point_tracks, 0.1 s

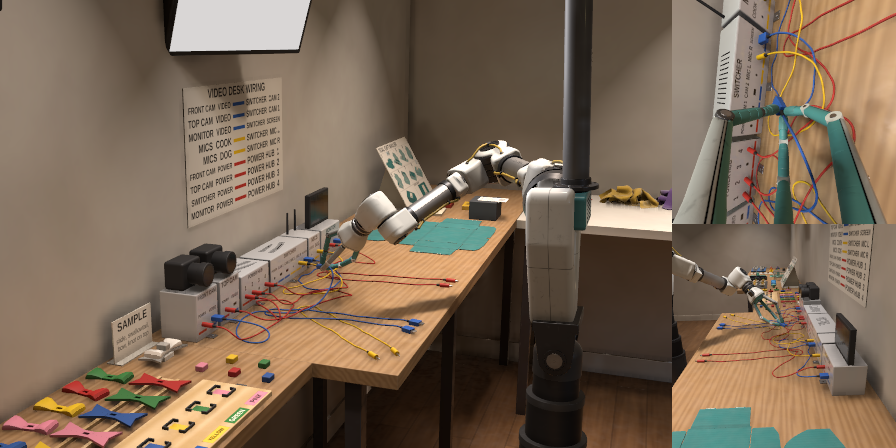R -29 119 2351, -46 54 70, 41 83 -37, 7, tips 0 -15 201, 6 3 200, -7 3 200. Base. Camera 717, 0 -98 -22
0: (344.7, 242.9, 2.267)
1: (322.8, 261.0, 2.356)
2: (326.6, 269.1, 2.346)
3: (0.000, -0.015, 0.201)
4: (0.006, 0.003, 0.200)
5: (-0.007, 0.003, 0.200)
base: (0.000, 0.000, 0.000)

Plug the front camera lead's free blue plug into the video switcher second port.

0: (347.3, 248.7, 2.341)
1: (314.6, 262.2, 2.404)
2: (317.7, 268.4, 2.403)
3: (0.000, -0.010, 0.199)
4: (0.002, -0.002, 0.198)
5: (-0.003, -0.002, 0.198)
